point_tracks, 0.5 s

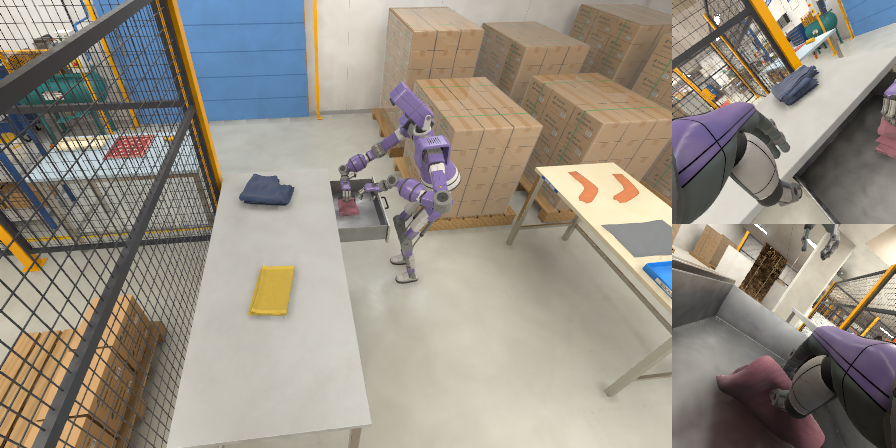R 85 -169 2467, 3 97 26, 7 26 -96, 6, tips 20 38 123, 21 60 126, 4 58 125, -13 53 122. L 182 -156 2080, -25 67 70, 94 35 0, 42, tips 15 -18 124, 21 -76 126, 4 -76 126, -13 -76 122. Base. Camera 2262, 1 -74 -68
0: (346.7, 182.2, 2.435)
1: (346.8, 198.7, 2.479)
2: (347.2, 199.4, 2.454)
3: (0.020, 0.038, 0.123)
4: (0.021, 0.060, 0.126)
5: (0.004, 0.058, 0.125)
6: (-0.013, 0.053, 0.122)
10: (372.3, 181.7, 1.996)
11: (370.5, 198.6, 2.080)
12: (360.8, 194.9, 2.080)
13: (0.015, -0.018, 0.124)
14: (0.021, -0.076, 0.126)
15: (0.004, -0.076, 0.126)
16: (-0.013, -0.076, 0.122)
base: (0.000, 0.000, 0.000)

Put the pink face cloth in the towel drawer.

0: (346.4, 182.2, 2.453)
1: (346.3, 197.9, 2.510)
2: (346.5, 198.8, 2.491)
3: (0.017, 0.053, 0.117)
4: (0.021, 0.049, 0.121)
5: (0.004, 0.053, 0.123)
6: (-0.013, 0.054, 0.122)
16: (-0.012, -0.075, 0.122)
